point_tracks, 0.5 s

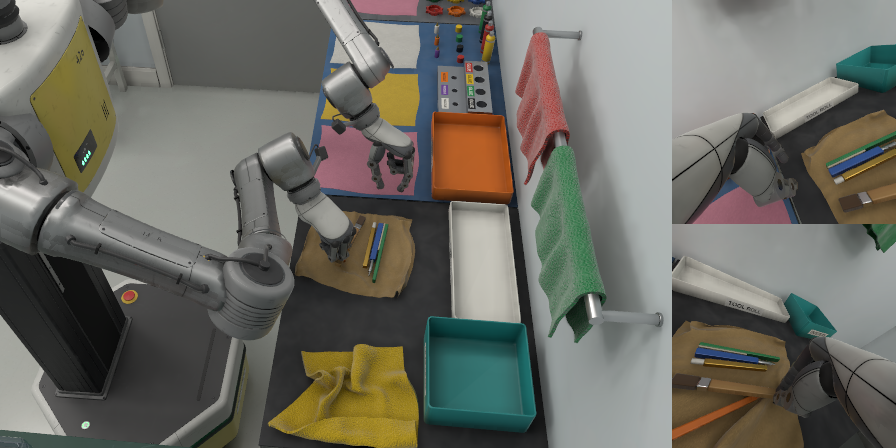R 2 58 1249, 3 66 75, 72 51 -48, 0, tips 17 44 134, 18 55 135, 7 48 73, -11 45 65. L 118 -85 1333, -1 81 59, -98 -12 15, 14, tips 15 -29 134, 16 -72 136, 7 -47 80, -11 -43 71. Base. Camera 1036, 0 -64 -77
0: (334.4, 212.0, 1.159)
1: (332.7, 249.4, 1.254)
2: (339.8, 254.6, 1.244)
3: (0.017, 0.044, 0.134)
4: (0.018, 0.055, 0.135)
5: (0.007, 0.048, 0.073)
6: (-0.011, 0.045, 0.065)
10: (393.4, 133.7, 1.263)
11: (381.9, 182.7, 1.336)
12: (397.7, 184.5, 1.330)
13: (0.015, -0.029, 0.134)
14: (0.016, -0.072, 0.136)
15: (0.007, -0.047, 0.080)
16: (-0.011, -0.043, 0.071)
base: (0.000, 0.000, 0.000)

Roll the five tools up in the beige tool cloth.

0: (334.9, 210.8, 1.156)
1: (332.9, 248.4, 1.251)
2: (340.1, 253.7, 1.241)
3: (0.021, 0.066, 0.125)
4: (0.022, 0.034, 0.126)
5: (0.007, 0.048, 0.071)
6: (-0.011, 0.045, 0.063)
10: (393.4, 133.7, 1.263)
11: (381.9, 182.7, 1.336)
12: (397.6, 184.5, 1.330)
